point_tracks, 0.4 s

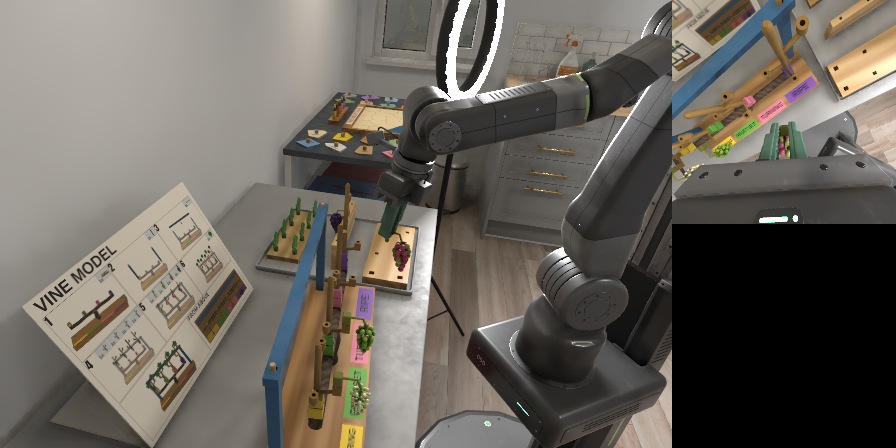R 97 9 829, -23 82 51, 61 -29 74, 12. Base. Camera 692, 4 -86 -51
0: (407.8, 170.5, 0.768)
1: (382.6, 230.4, 0.817)
2: (391.6, 225.3, 0.841)
base: (0.000, 0.000, 0.000)

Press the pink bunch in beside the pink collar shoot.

0: (408.5, 192.1, 0.729)
1: (379.4, 251.2, 0.782)
2: (380.5, 245.2, 0.799)
